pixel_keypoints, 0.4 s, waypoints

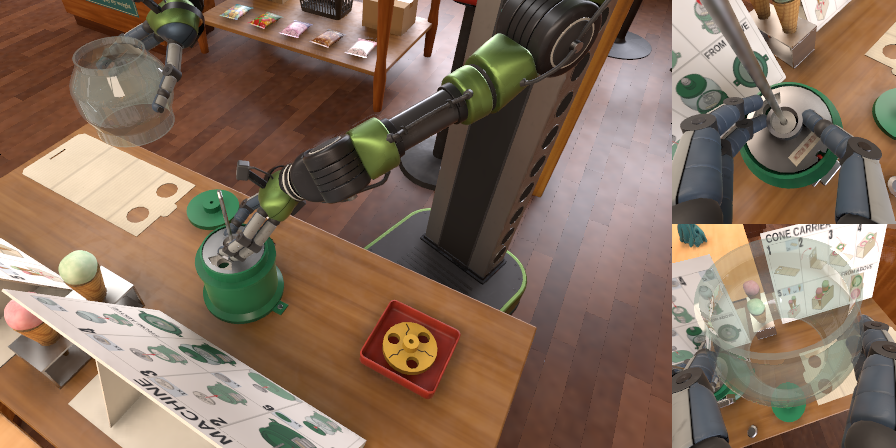R -317 -219 723, -58 82 4, -71 -52 47, 126, tips 0 -77 143, 12 77 145, -12 74 146. L -171 27 758, -71 64 29, -18 -57 80, 36, tips 0 27 145, 12 -30 147, -12 -23 149. Base. Camera 1502, 0 -67 -75

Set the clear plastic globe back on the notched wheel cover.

R345198492326321494279269491t500542508i500452508m500463507 L461425474409482482410518469t500504500i500496500m500489499 B500500500
